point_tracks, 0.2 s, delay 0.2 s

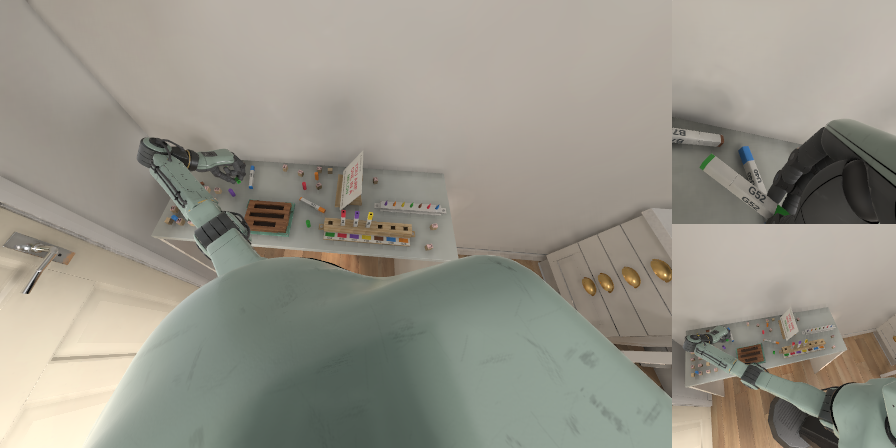R -383 -178 853, 18 47 86, 72 -66 21, 9, tips 19 41 149, 31 69 150, 9 69 150, -13 51 68. Base. Head -33 62. Camera 739, 0 -47 -88
0: (214.0, 152.9, 0.749)
1: (231.3, 178.7, 0.850)
2: (237.5, 174.0, 0.856)
3: (0.019, 0.041, 0.149)
4: (0.031, 0.069, 0.150)
5: (0.009, 0.069, 0.150)
6: (-0.013, 0.051, 0.068)
base: (0.000, 0.000, 0.000)
head: (-0.576, 1.084)

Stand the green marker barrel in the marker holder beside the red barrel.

0: (222.4, 157.8, 0.720)
1: (247.8, 182.0, 0.813)
2: (251.0, 177.6, 0.817)
3: (0.021, 0.061, 0.142)
4: (0.029, 0.059, 0.146)
5: (0.008, 0.059, 0.146)
6: (-0.013, 0.052, 0.068)
base: (0.000, 0.000, 0.001)
